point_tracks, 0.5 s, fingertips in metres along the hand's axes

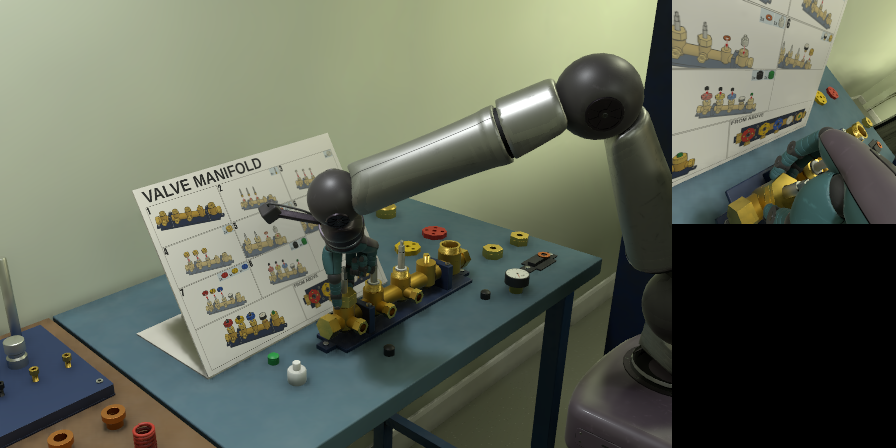R 8 111 1162, 0 92 39, 20 -38 90, 25, tips 16 24 124, 26 61 125, 7 68 125, -10 43 56, -22 42 51. Base. Camera 632, -1 -92 -38
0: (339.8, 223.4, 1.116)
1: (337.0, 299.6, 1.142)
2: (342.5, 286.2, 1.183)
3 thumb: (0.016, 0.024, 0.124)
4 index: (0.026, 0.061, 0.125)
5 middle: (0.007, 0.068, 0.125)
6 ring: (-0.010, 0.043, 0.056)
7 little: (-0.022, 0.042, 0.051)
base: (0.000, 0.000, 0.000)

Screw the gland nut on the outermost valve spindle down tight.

0: (340.3, 222.6, 1.114)
1: (338.8, 296.6, 1.147)
2: (341.7, 287.6, 1.175)
3 thumb: (0.021, 0.038, 0.121)
4 index: (0.023, 0.055, 0.123)
5 middle: (0.006, 0.059, 0.122)
7 little: (-0.021, 0.041, 0.052)
